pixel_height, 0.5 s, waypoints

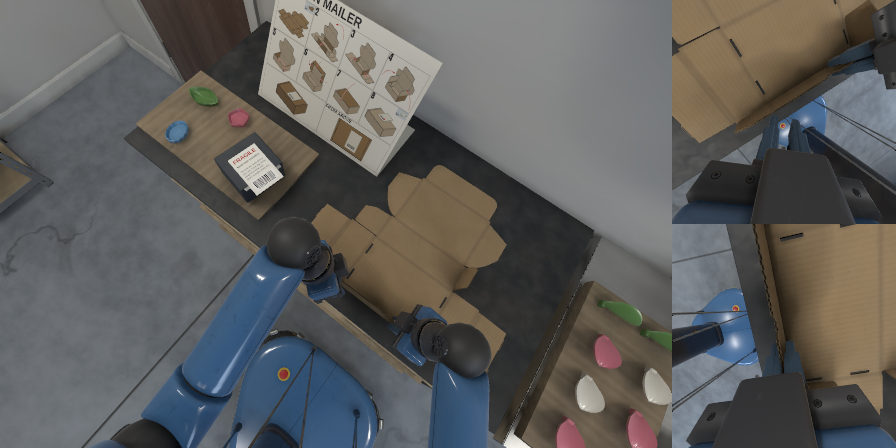R 168 687 1, -19 97 15, 61 -1 80, 7. L 30 626 78, 31 94 -14, 21 -21 -96, 17. Base. Camera 726, 5 95 32, 100 -5 0

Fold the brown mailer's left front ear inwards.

R396325036500500500493 L316277086483434502500 B500500500
